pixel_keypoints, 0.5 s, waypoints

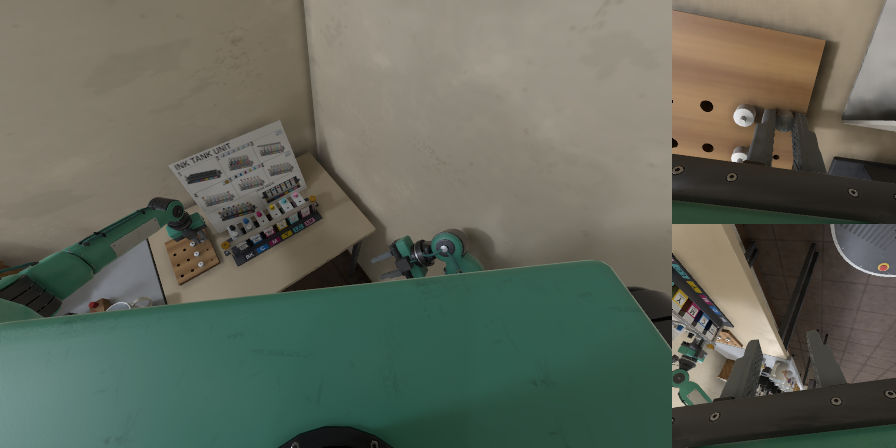R 131 130 664, -67 39 63, 48 87 -2, 44. L -530 57 881, 0 49 87, 83 -49 27, 17. Base. Head -6 61. Camera 827, 0 -49 -87

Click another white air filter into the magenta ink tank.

R579546499538550500548578500 L339483426363506433357510437 B500500500 E500500
